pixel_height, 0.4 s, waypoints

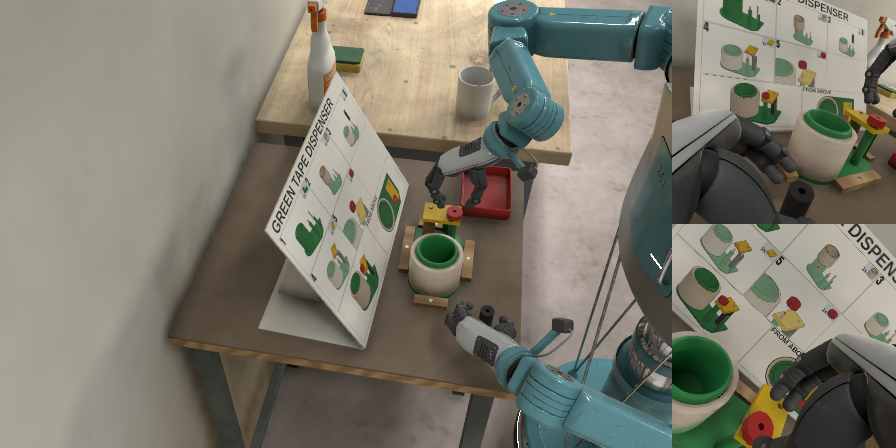R 190 861 873, 0 100 -2, -97 0 23, 34, tips 15 22 124, 23 71 125, 6 71 124. L 220 922 663, 27 54 79, 94 1 -33, 44, tips 15 -17 124, 24 -76 125, 6 -76 125. Base. Camera 989, -2 72 69, 100 3 0

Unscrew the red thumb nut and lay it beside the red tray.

R453209106502500500502t500499501i500502501m500502501 L480310122488495503499t500500500i500500500m500500500 B500500500
